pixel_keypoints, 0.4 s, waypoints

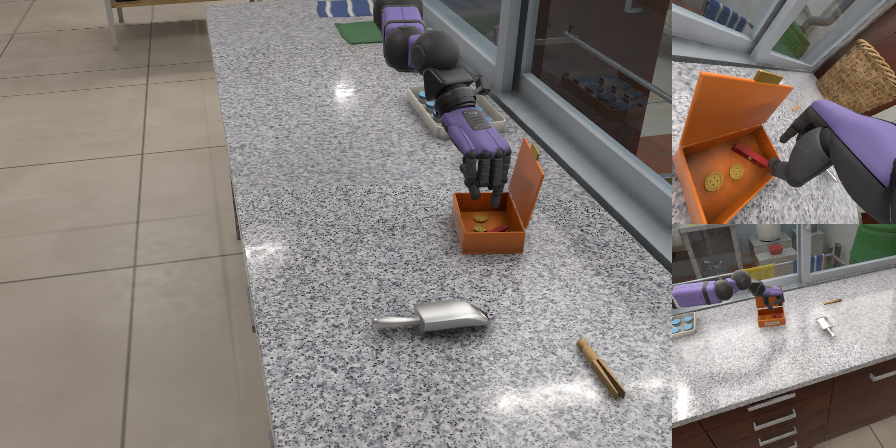R 232 -45 1133, 2 93 36, 51 30 -81, 11, tips 15 26 122, 15 68 123, 7 36 86, -9 32 78, -18 32 70. Base. Camera 1564, -2 -85 -52

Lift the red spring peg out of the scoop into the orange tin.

R632271482624392466634395467t500500500i500501500m500500500r500499499l500500500 B500500500
